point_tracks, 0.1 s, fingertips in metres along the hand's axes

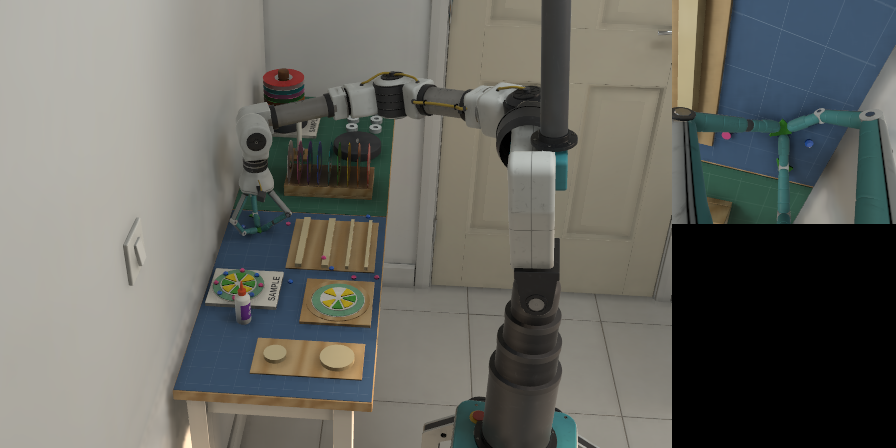R -194 33 2392, 0 83 55, -96 -16 24, 12, tips 0 -12 166, 11 6 167, -11 6 167. Base. Camera 2099, 0 -83 -56
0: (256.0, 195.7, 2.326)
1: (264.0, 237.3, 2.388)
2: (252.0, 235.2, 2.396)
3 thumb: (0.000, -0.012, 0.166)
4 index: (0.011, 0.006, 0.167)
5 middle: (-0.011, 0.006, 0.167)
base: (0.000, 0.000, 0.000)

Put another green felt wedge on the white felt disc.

0: (256.2, 195.8, 2.325)
1: (262.0, 237.0, 2.389)
2: (254.5, 235.7, 2.394)
3 thumb: (0.000, -0.007, 0.164)
4 index: (0.002, 0.001, 0.162)
5 middle: (-0.003, 0.001, 0.163)
